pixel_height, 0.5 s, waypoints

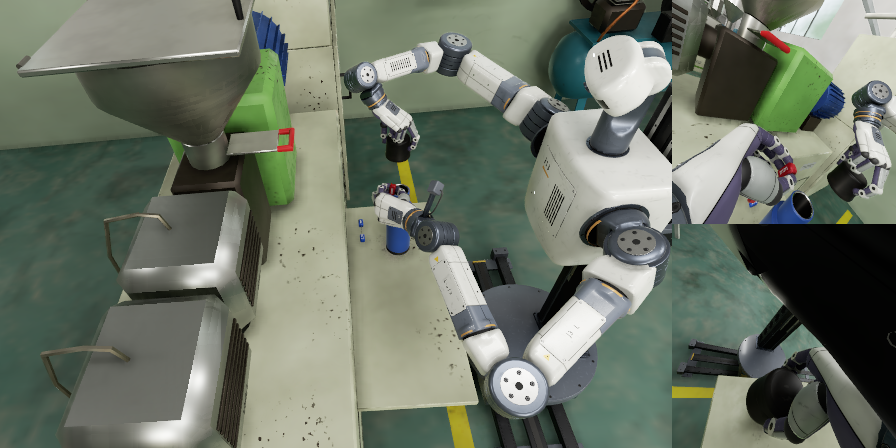R 119 756 1003, 0 100 0, 90 0 -44, 65, tips 15 7 124, 23 87 125, 6 86 125, -10 43 56, -22 42 51. L 82 736 781, 13 36 93, 98 9 -17, 11, tips 15 -34 124, 22 -59 125, 5 -59 126, -12 -54 122, -28 -56 109. Camera 1074, -6 74 67, 100 8 0

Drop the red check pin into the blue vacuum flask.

R397141318500500500485t503546489i498475497m500475494r500499500l501499501 L398166352536488487489t502481493i499512495m500509496r500500500l500499500
